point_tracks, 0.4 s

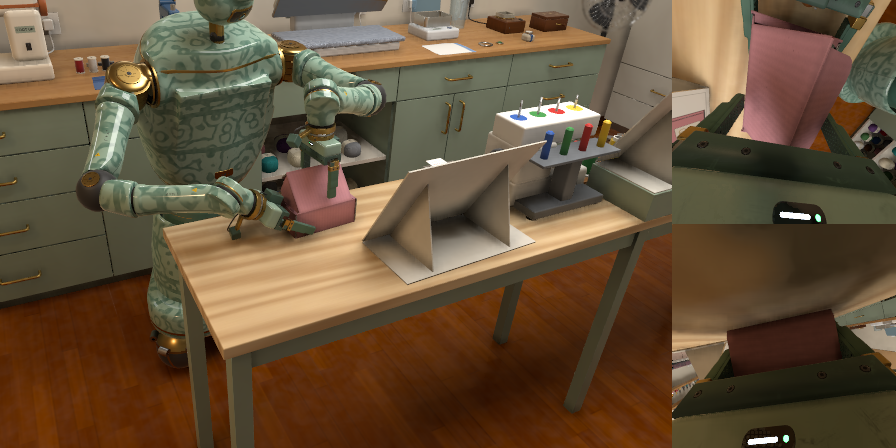R -94 -13 1428, 69 21 69, -56 -46 70, 106. L -42 -98 1421, -5 86 51, -56 -45 70, 104. Base. Camera 1515, 5 -85 -52
0: (257.1, 206.0, 1.345)
1: (309.8, 229.5, 1.384)
2: (283.2, 206.1, 1.472)
10: (319.1, 135.3, 1.359)
11: (303.7, 171.9, 1.464)
12: (331.7, 192.7, 1.377)
base: (0.000, 0.000, 0.000)

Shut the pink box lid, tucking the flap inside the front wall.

0: (257.2, 206.6, 1.345)
1: (309.0, 229.7, 1.388)
2: (283.6, 207.1, 1.470)
10: (312.8, 114.4, 1.360)
11: (297.8, 152.4, 1.465)
12: (325.4, 172.1, 1.379)
